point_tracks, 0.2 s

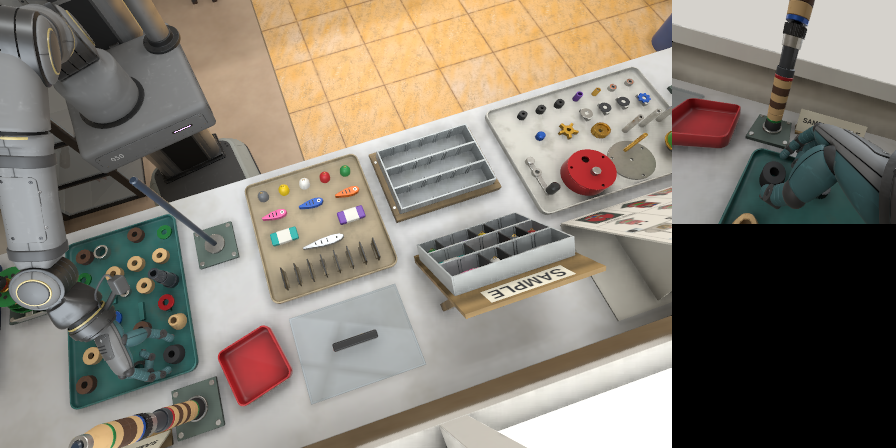R -296 227 605, 55 26 79, 8 93 -36, 25, tips 13 13 104, 13 65 105, 5 37 63. Base. Camera 1419, -6 -35 -93
0: (88.6, 356.4, 0.510)
1: (166.4, 339.7, 0.613)
2: (164.0, 367.3, 0.597)
3: (0.013, 0.013, 0.104)
4: (0.013, 0.065, 0.105)
5: (0.005, 0.037, 0.063)
base: (0.000, 0.000, 0.000)

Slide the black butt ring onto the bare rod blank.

0: (94.5, 356.2, 0.520)
1: (170.0, 341.8, 0.622)
2: (168.0, 365.2, 0.608)
3: (0.013, 0.018, 0.104)
4: (0.013, 0.061, 0.105)
